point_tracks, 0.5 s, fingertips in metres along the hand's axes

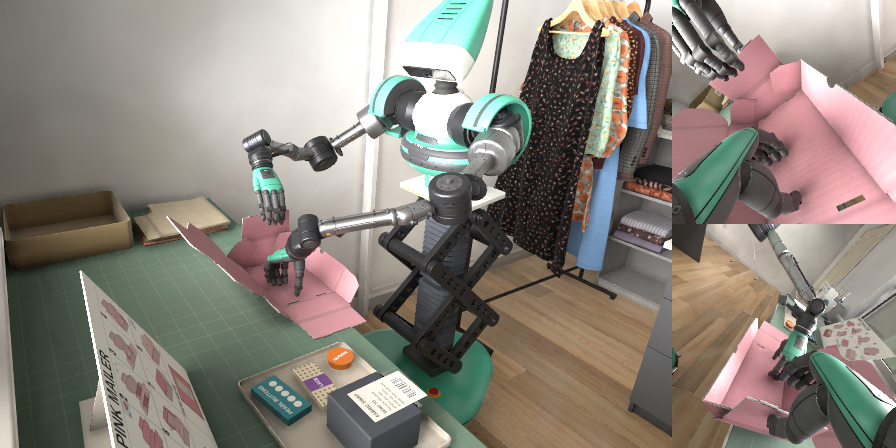R -167 -20 1402, 1 96 29, 39 27 -88, 50, tips 15 15 124, 21 79 125, 4 79 125, -13 80 122, -27 82 109. L -119 159 1315, -4 92 39, 59 34 -73, 51, tips 15 -14 124, 21 -80 126, 4 -80 125, -13 -80 122, -27 -82 109. Base. Camera 1440, 3 -92 -39
0: (272.6, 173.1, 1.367)
1: (271.2, 212.7, 1.433)
2: (278.3, 219.1, 1.372)
3 thumb: (0.015, 0.015, 0.124)
4 index: (0.021, 0.079, 0.125)
5 middle: (0.004, 0.079, 0.125)
6 ring: (-0.013, 0.080, 0.122)
7 little: (-0.027, 0.082, 0.109)
10: (289.4, 242.3, 1.268)
11: (296.3, 290.2, 1.289)
12: (282.0, 278.6, 1.341)
13 thumb: (0.015, -0.014, 0.124)
14 index: (0.021, -0.080, 0.126)
15 middle: (0.004, -0.080, 0.125)
16 ring: (-0.013, -0.080, 0.122)
17 little: (-0.027, -0.082, 0.109)
base: (0.000, 0.000, 0.000)

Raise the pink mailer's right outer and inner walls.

0: (278.4, 184.0, 1.327)
1: (276.4, 224.0, 1.393)
2: (284.1, 231.3, 1.334)
3 thumb: (0.015, 0.016, 0.124)
10: (290.3, 248.4, 1.274)
11: (297.7, 296.1, 1.294)
12: (283.0, 284.1, 1.348)
13 thumb: (0.016, -0.013, 0.125)
14 index: (0.021, -0.084, 0.126)
